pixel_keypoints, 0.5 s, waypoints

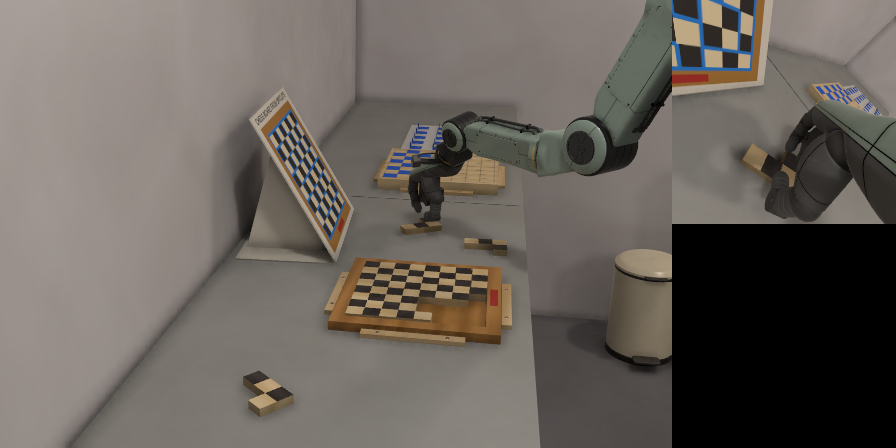R 200 -17 1883, -1 93 37, -31 -36 88, 19, tips 22 30 128, 23 83 130, 8 53 89, -13 48 80. Base. Camera 660, 0 -94 -34

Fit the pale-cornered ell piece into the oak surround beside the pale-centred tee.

R588426504589504505583497502t500500500i500500500m500500500r500500500 B500500500
